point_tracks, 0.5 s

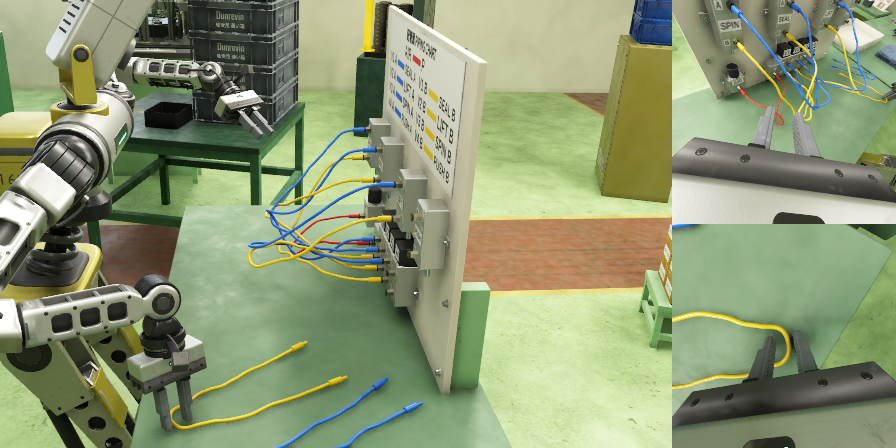R -258 313 1137, 8 96 27, -74 24 -63, 26. L -178 -223 1714, 64 71 -29, -64 29 -71, 25. Base. Camera 758, 3 -92 -39
0: (164.3, 348.8, 1.105)
1: (187.8, 410.6, 1.152)
2: (162.8, 422.5, 1.123)
10: (232.4, 99.0, 1.748)
11: (255.3, 133.3, 1.698)
12: (268.6, 129.6, 1.730)
base: (0.000, 0.000, 0.000)

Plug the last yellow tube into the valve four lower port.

0: (185.4, 319.0, 1.107)
1: (208.1, 381.4, 1.155)
2: (184.3, 393.0, 1.125)
10: (232.4, 98.9, 1.748)
11: (255.3, 133.2, 1.698)
12: (268.6, 129.6, 1.730)
